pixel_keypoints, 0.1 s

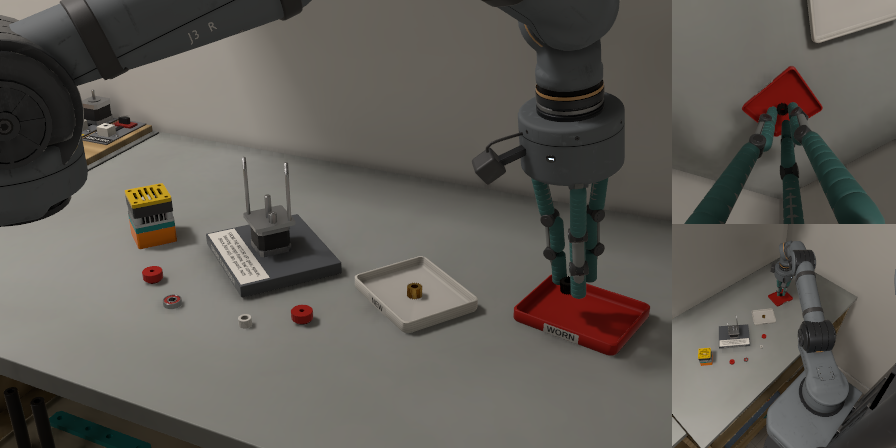R 260 56 923, 17 85 50, -81 -17 56, 21. Base. Camera 535, -3 -89 -46

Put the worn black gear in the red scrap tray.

R733446507751592510723583504 B500500500
